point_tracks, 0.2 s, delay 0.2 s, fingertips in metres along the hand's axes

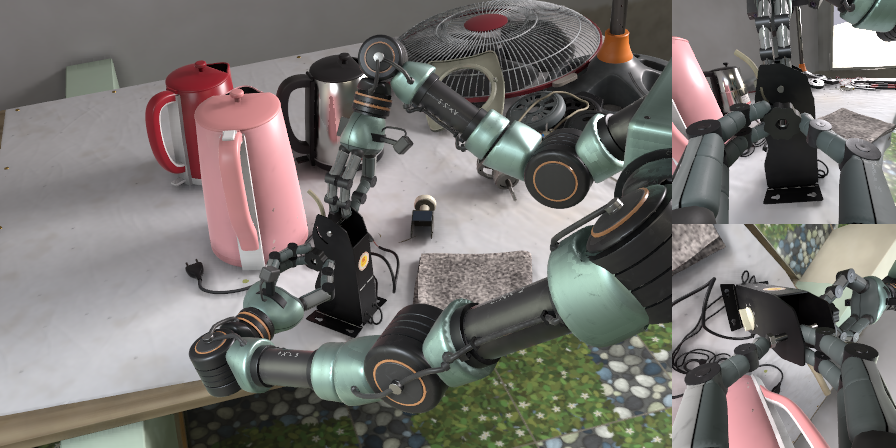R 18 -29 1412, -23 96 18, -50 4 -86, 25, tips 0 -23 146, 12 19 147, -12 20 147. L -31 58 1365, 53 -56 64, 85 40 -36, 24, tips 0 21 145, 12 -21 146, -12 -20 146. Camera 1004, -9 -81 -58
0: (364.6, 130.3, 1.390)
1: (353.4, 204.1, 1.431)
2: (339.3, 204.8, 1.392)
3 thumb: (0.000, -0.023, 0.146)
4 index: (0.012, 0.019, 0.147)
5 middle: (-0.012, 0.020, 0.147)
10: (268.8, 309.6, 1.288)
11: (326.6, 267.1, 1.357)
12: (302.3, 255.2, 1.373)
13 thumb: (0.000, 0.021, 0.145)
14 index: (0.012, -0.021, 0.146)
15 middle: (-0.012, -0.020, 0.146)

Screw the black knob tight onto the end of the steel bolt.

0: (363.3, 131.4, 1.388)
1: (348.3, 205.4, 1.419)
2: (342.0, 205.7, 1.402)
3 thumb: (0.000, 0.003, 0.134)
4 index: (0.012, 0.001, 0.139)
5 middle: (-0.012, 0.000, 0.139)
10: (268.7, 309.6, 1.288)
11: (322.4, 265.1, 1.360)
12: (306.2, 257.1, 1.371)
13 thumb: (0.000, -0.008, 0.132)
14 index: (0.012, 0.004, 0.136)
15 middle: (-0.012, 0.002, 0.137)
